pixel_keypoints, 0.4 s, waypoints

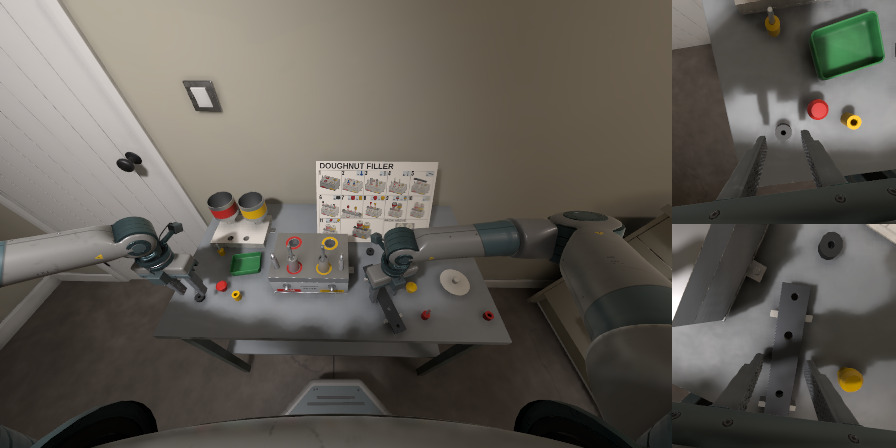R 148 222 705, 0 66 75, 94 -25 22, 62. L -432 199 675, 0 66 75, 100 1 -1, 52. Base. Head 0 49. Camera 703, 0 -66 -75

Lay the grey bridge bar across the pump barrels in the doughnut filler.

R552577499543605510548602490 L335567500368597500345597500 B500500500 E499500
